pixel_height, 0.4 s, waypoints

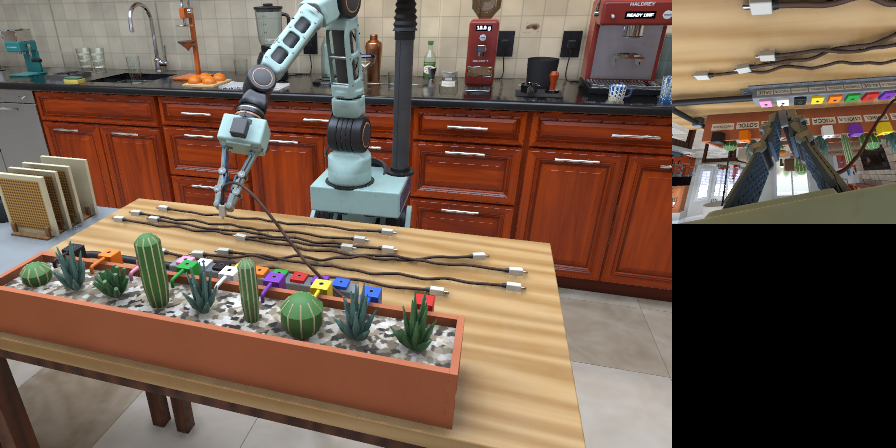R -234 377 940, -21 71 -67, 98 14 -16, 12. Base. Camera 508, -1 42 91, 100 2 0

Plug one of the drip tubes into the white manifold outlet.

R208228096489515486488 B500500500
